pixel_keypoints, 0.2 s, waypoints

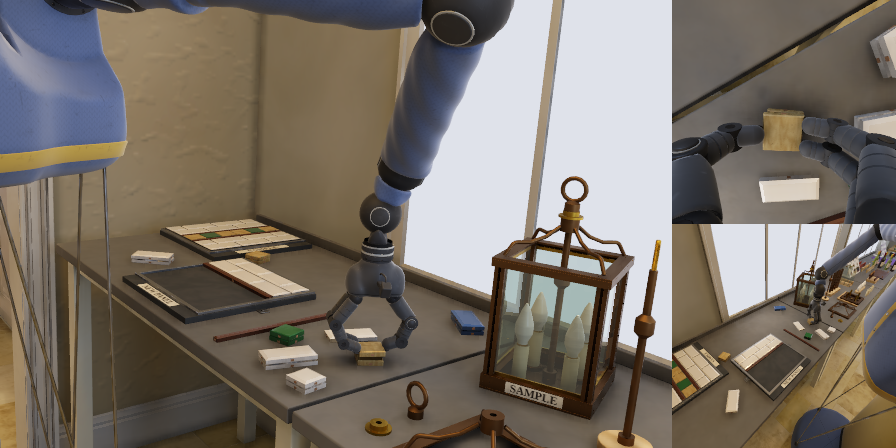R 64 236 1370, -7 97 23, -99 -3 -14, 42, tips 0 -35 159, 15 30 160, -15 30 160. Base. Camera 553, 6 -97 -22

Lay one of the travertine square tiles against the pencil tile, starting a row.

R534582501542672500518672501t500506497i500495499m500495498 B500500500
